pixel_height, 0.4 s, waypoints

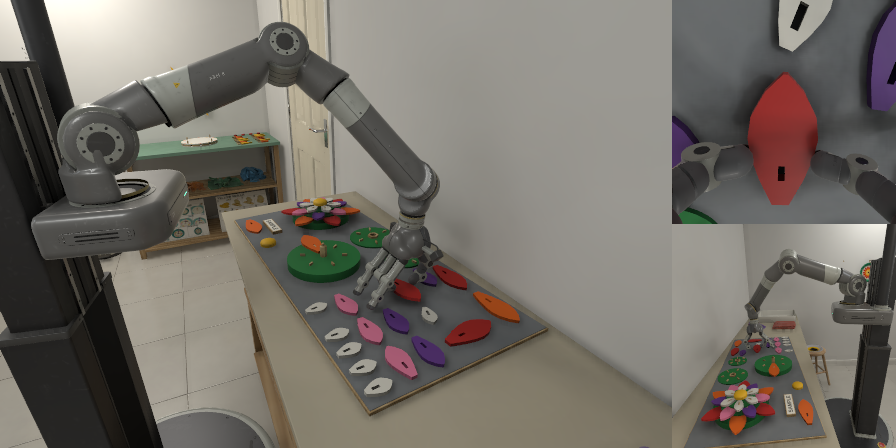R 148 530 824, -8 100 5, -86 -4 -50, 44, tips 0 -36 160, 30 112 167, 0 31 160, -30 111 168. Base. Camera 563, -1 39 92, 100 3 0

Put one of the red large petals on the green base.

R381268069501502501485t500502499i500496503m500496498r500493504 B500500500
